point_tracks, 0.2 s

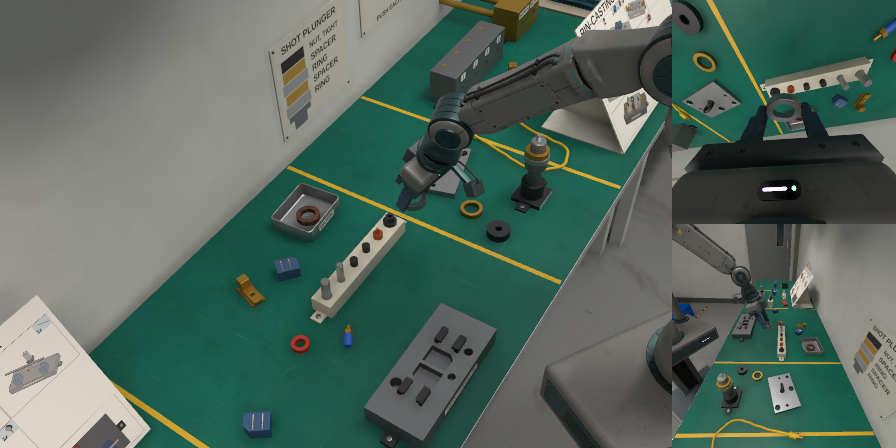R 139 -51 1344, -20 48 86, -69 55 -46, 49. Base. Camera 1117, -8 -69 -72
0: (433.0, 157.5, 1.241)
1: (424.6, 184.2, 1.360)
2: (399.9, 204.6, 1.328)
base: (0.000, 0.000, 0.000)

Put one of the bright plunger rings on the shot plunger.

0: (458.4, 142.8, 1.253)
1: (448.6, 171.5, 1.370)
2: (426.0, 187.2, 1.345)
